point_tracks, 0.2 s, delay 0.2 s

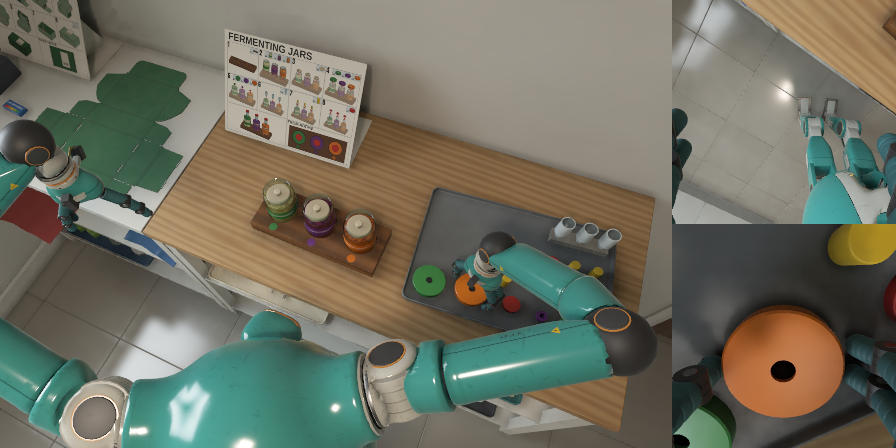R 336 159 1094, 6 46 88, 66 65 -38, 83, tips 0 -50 146, 12 50 147, -12 49 147. L -453 -15 883, 7 46 89, 99 -13 0, 126, tips 0 75 145, 12 -74 147, -12 -74 147. Base. Camera 1088, -7 -45 -89
0: (483.3, 269.3, 0.988)
1: (455.8, 273.0, 1.113)
2: (488.1, 302.3, 1.074)
3: (0.000, -0.050, 0.146)
4: (0.012, 0.050, 0.147)
5: (-0.012, 0.049, 0.147)
10: (71.3, 183.1, 0.776)
11: (143.4, 210.5, 0.882)
12: (70.7, 220.3, 0.883)
13: (0.000, 0.075, 0.145)
14: (0.012, -0.074, 0.147)
15: (-0.012, -0.074, 0.147)
base: (0.000, 0.000, 0.000)

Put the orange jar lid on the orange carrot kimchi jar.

0: (483.2, 269.3, 0.988)
1: (458.2, 275.2, 1.110)
2: (485.3, 299.9, 1.078)
3: (0.000, -0.037, 0.145)
4: (0.012, 0.036, 0.146)
5: (-0.012, 0.036, 0.146)
